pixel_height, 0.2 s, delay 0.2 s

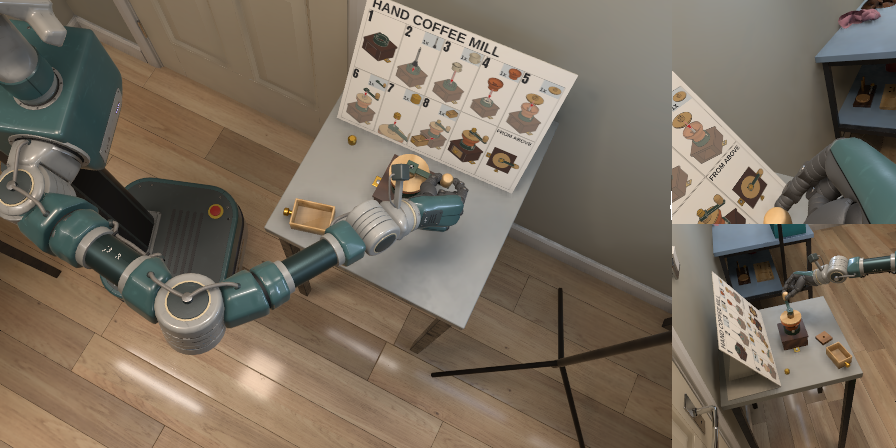R 189 1103 417, 22 63 75, 96 2 -29, 8, tips 16 32 124, 16 65 125, 7 45 63, -10 42 56, -22 42 51. Base. Camera 1283, -2 96 29, 100 2 0

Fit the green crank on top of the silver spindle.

R444181174500501501492t502517495i501484495m500500500r500500500l501499500 B500500500
